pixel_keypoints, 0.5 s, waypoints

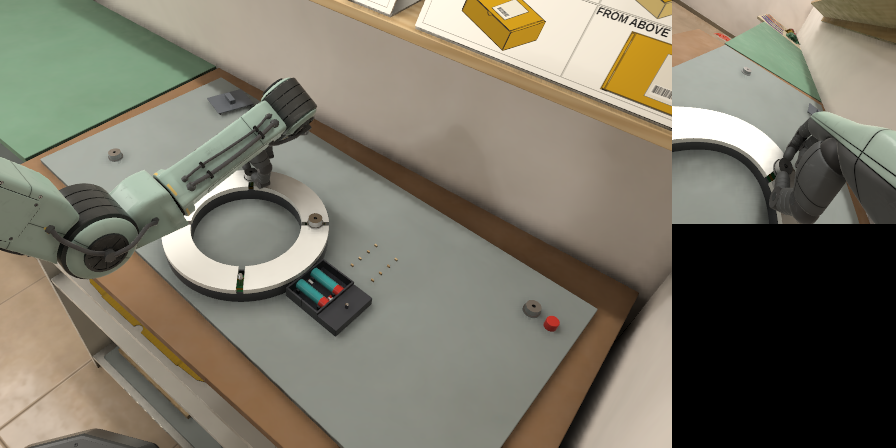R -165 -95 1056, -5 69 72, -52 -64 57, 8, tips 22 35 128, 24 74 130, 8 51 87, -13 48 77. Base. Camera 1510, 5 -69 -72

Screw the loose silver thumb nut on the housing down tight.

R412354499416433500419423498t502510497i502491496m500500494r500501495 B500500500
